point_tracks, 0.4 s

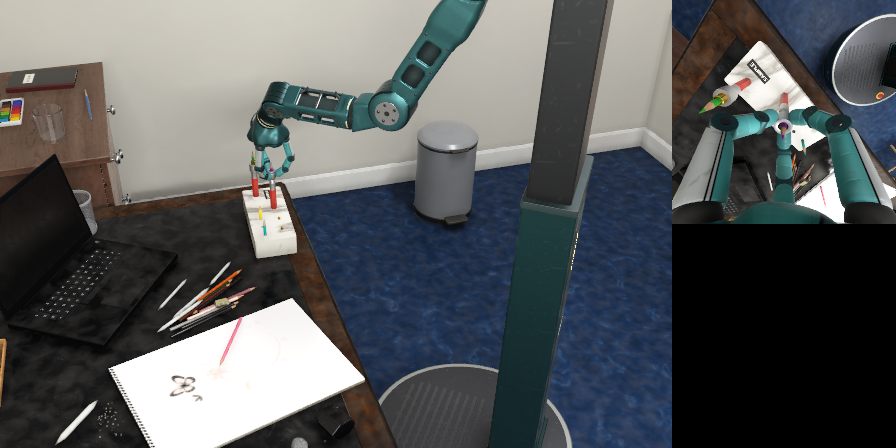R -158 -127 1981, 3 79 61, 54 50 -68, 15, tips 0 -17 150, 13 8 150, -14 8 150. Base. Camera 1145, -1 -83 -56
0: (267.0, 128.6, 1.908)
1: (267.3, 167.7, 1.992)
2: (274.2, 174.3, 1.969)
3: (0.000, -0.017, 0.150)
4: (0.013, 0.008, 0.150)
5: (-0.014, 0.008, 0.150)
base: (0.000, 0.000, 0.000)

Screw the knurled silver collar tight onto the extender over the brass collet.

0: (267.0, 129.8, 1.909)
1: (268.8, 170.1, 1.989)
2: (272.8, 173.9, 1.975)
3: (0.000, 0.001, 0.140)
4: (-0.011, 0.000, 0.136)
5: (0.009, -0.003, 0.135)
